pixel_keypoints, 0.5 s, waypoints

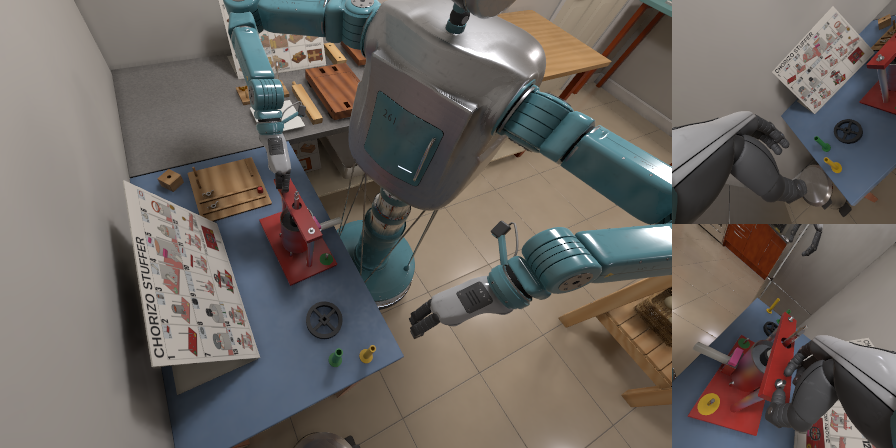R -142 -108 839, -10 55 83, 23 82 -52, 13, tips 17 27 107, 17 67 108, 6 43 72. L 174 169 559, -10 55 83, 93 -24 27, 52, tips 15 -13 124, 21 -80 125, 4 -80 125. Base. Camera 840, 10 -55 -83

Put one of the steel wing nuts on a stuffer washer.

R440374470441418476444436471t500500500i500500500m500500501 L626603500612631499580649501t500500500i500499500m500499500 B500500500
